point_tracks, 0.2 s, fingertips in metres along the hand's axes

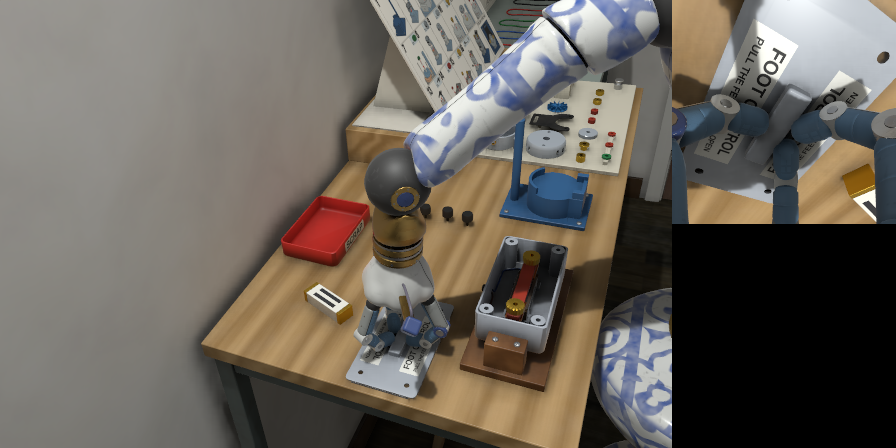R 82 154 854, 5 80 60, -91 -21 36, 15, tips 0 -20 132, 11 8 130, -11 8 130. Base. Camera 638, -10 -80 -59
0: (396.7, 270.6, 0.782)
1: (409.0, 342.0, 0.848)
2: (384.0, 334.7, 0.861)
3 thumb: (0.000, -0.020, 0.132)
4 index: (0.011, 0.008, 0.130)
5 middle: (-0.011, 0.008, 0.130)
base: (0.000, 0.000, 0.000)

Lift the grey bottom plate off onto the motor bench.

0: (396.8, 270.7, 0.782)
1: (410.5, 342.5, 0.847)
2: (382.6, 334.4, 0.861)
3 thumb: (0.000, -0.022, 0.132)
4 index: (0.013, 0.009, 0.130)
5 middle: (-0.013, 0.009, 0.130)
